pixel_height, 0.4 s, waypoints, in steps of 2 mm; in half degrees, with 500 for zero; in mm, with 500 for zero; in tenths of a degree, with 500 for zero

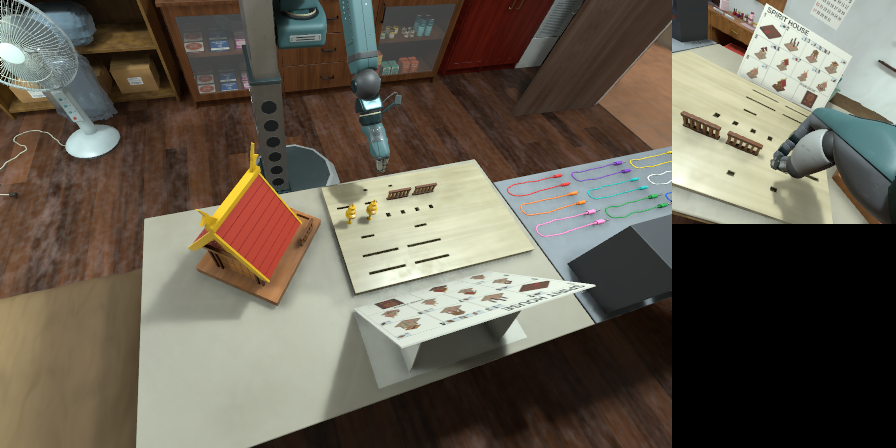R 192 662 641, 24 97 2, 10 0 -100, 0, tips 15 40 124, 17 51 125, 6 44 69. Base. Camera 1588, 7 84 54, 100 -8 0

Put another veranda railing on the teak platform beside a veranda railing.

R407173453500488499513t500488500i498516500m500500505 B500500500
